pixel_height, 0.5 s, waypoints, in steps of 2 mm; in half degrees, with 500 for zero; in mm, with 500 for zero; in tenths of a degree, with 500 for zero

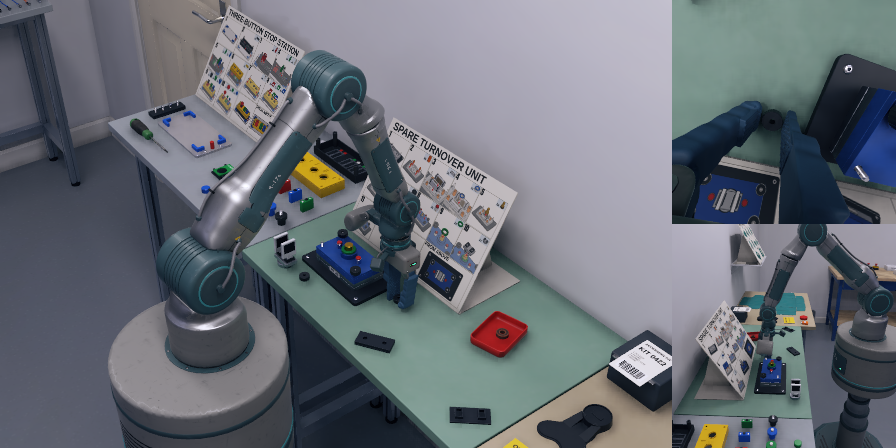R 102 1346 1600, 0 100 0, -58 0 81, 29. Base. Camera 2218, -1 58 81, 100 2 0

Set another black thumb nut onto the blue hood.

R394294436500500500471 B500500500
